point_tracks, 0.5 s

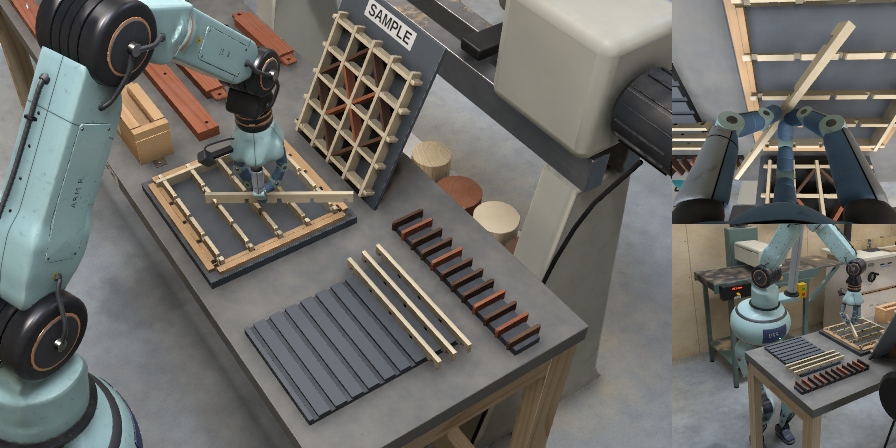R -126 -55 1459, 2 71 70, -2 -70 71, 2, tips 0 -11 146, 4 6 144, -6 6 144. Base. Camera 1092, -1 -70 -71
0: (255.0, 135.4, 1.375)
1: (261.0, 194.9, 1.451)
2: (261.5, 186.3, 1.467)
3: (0.000, -0.011, 0.146)
4: (0.004, 0.006, 0.144)
5: (-0.006, 0.006, 0.144)
base: (0.000, 0.000, 0.000)

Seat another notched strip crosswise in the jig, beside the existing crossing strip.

0: (218.8, 109.5, 1.423)
1: (230.7, 171.3, 1.495)
2: (222.9, 156.4, 1.523)
3: (0.000, 0.014, 0.129)
4: (-0.020, -0.012, 0.120)
5: (0.019, -0.012, 0.121)
